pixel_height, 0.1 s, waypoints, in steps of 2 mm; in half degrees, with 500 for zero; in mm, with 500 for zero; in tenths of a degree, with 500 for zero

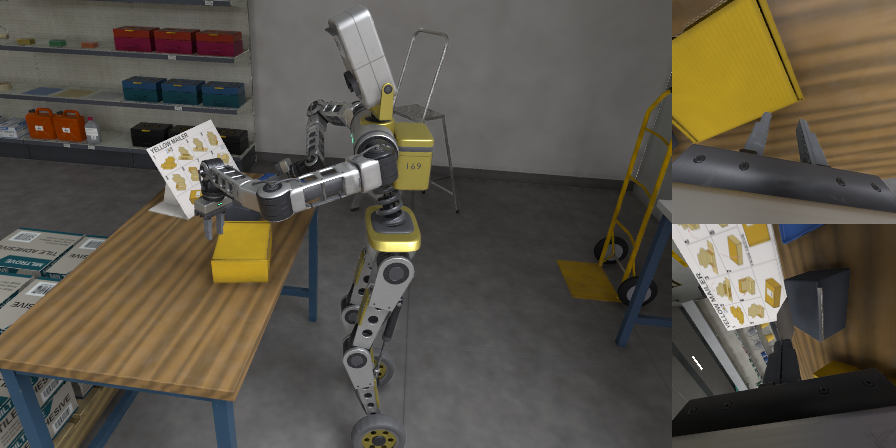R -242 757 1706, -88 43 18, 40 90 -17, 0. L -353 762 1335, -7 100 0, -55 -4 -83, 36. Base. Camera 1723, 1 48 88, 100 -3 0

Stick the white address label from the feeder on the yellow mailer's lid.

R263187483501492504501 L213232481500501500500 B500500500
